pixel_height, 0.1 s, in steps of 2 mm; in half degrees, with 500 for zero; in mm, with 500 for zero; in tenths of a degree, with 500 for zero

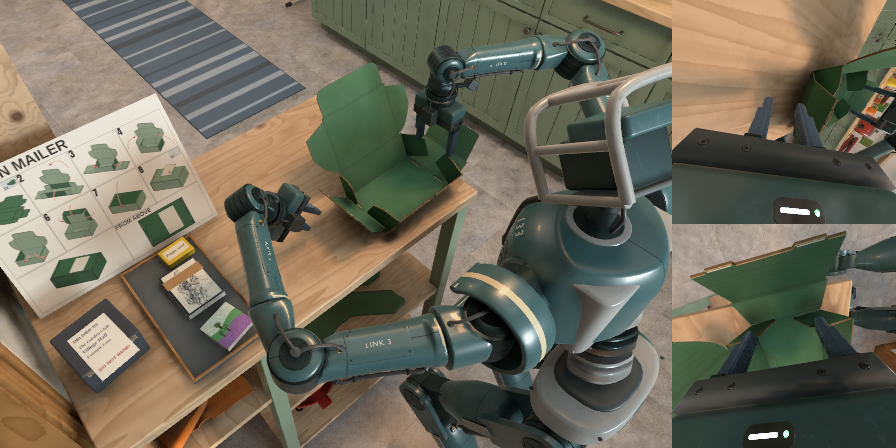R 221 823 925, 2 100 -2, 67 -3 -74, 82. L -72 843 707, 50 74 46, 55 -67 49, 31. Base. Camera 1761, -1 77 63, 100 2 0

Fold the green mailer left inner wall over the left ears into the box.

R433145465502500502492 L309217459 B500500500
